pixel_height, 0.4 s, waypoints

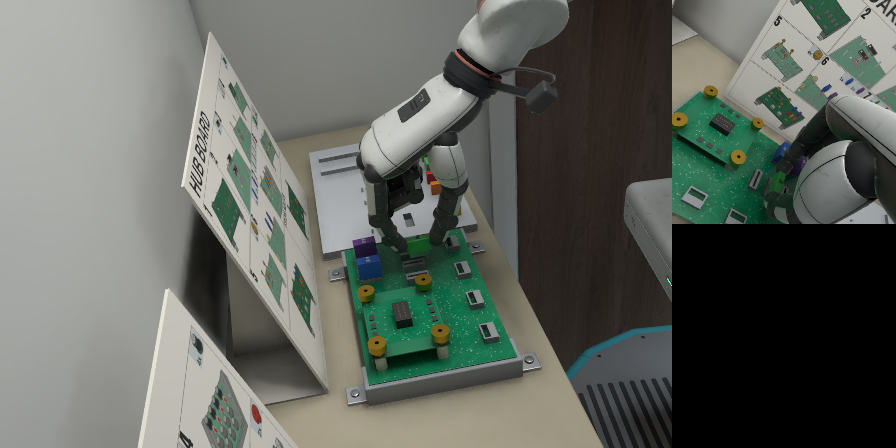R 17 491 659, -1 100 0, -100 -1 -9, 12, tips 21 42 177, 22 88 178, 9 64 89, -14 61 79, -31 60 72. Camera 561, -10 57 82, 99 17 0

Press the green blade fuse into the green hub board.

R412251062499499501488t501510498i501491498m500500500r500500500l501499501
